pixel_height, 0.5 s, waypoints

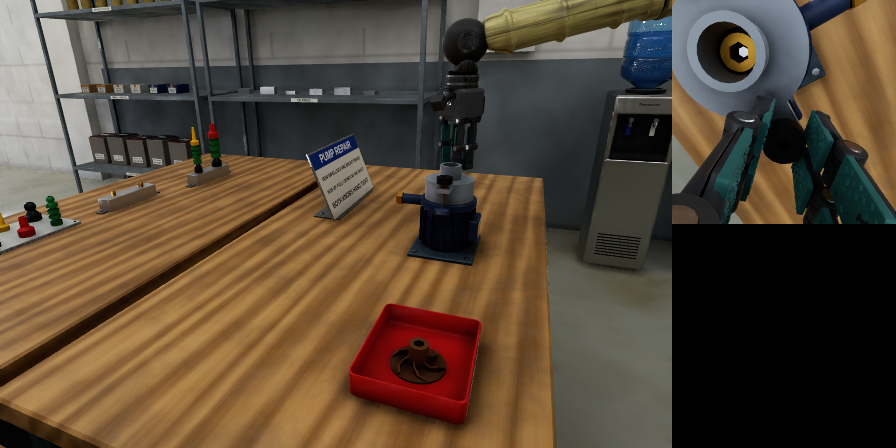R 251 214 906, 0 100 0, -37 0 93, 26. Camera 390, -1 36 93, 100 3 0

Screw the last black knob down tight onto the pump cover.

R456159176500451499510
